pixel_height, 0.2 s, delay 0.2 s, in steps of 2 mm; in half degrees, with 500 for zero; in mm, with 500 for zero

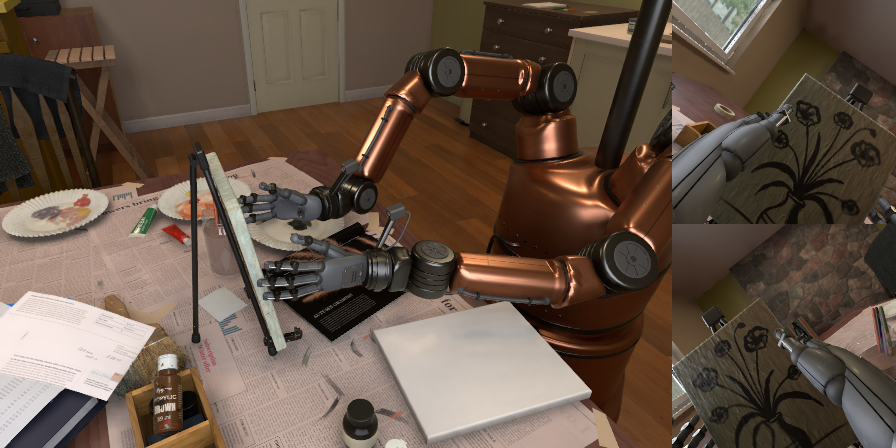R -104 395 656, -18 -6 -98, -97 -13 19, 31, tips 58 74 73, 27 113 88, 5 122 92, -18 114 89. L -75 397 571, -88 -6 47, 46 15 87, 32, tips 57 -74 72, 28 -113 88, 5 -124 90, -19 -117 85. Camera 1315, -1 52 85, 100 1 0

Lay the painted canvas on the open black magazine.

R278214468500498500486t500500500i500500500m500494506r500493506 L288236467500502500485t500500500i500500500m500513510r501508508
